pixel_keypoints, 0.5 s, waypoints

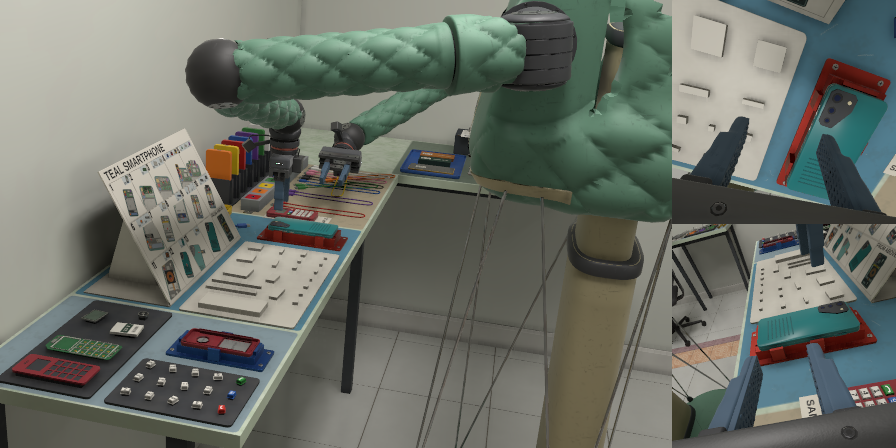R -11 -118 2150, -24 61 -76, -97 -14 19, 40. L -130 -55 1941, -7 94 33, 13 -32 94, 60. Base. Camera 723, 7 -94 -33

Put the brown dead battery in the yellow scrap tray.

R505396500 L467402461466470462461486461 B500500500
